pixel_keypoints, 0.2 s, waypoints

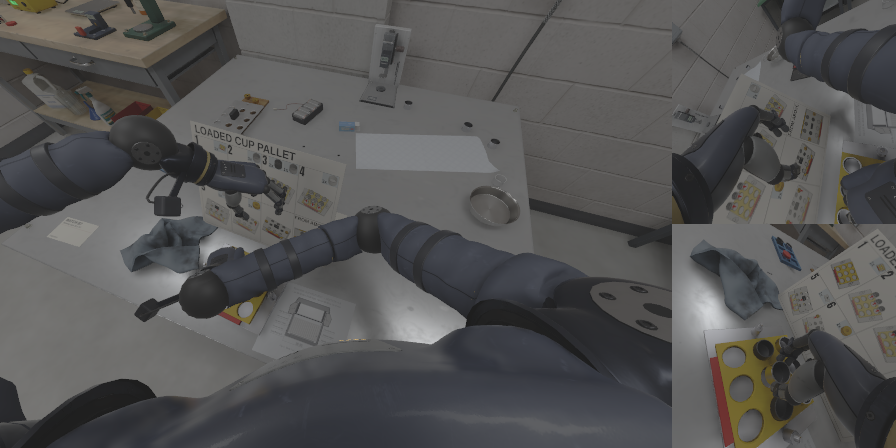R -260 132 563, -3 52 85, -38 -80 47, 32, tips 15 22 124, 24 68 126, 6 70 126, -10 41 60, -22 41 54. L -164 -28 492, 0 51 86, -95 26 -16, 54, tips 15 -12 125, 24 -81 126, 6 -82 126, -10 -40 66, -21 -39 60. Base. Camera 1356, 0 -51 -86

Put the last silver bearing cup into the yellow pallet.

R381550525400588524398569511t501512498i499493498m500494498r500501498l500501498 L405422500407487499443472501t500500500i500500500m500500500r500500499l500500500 B500500500
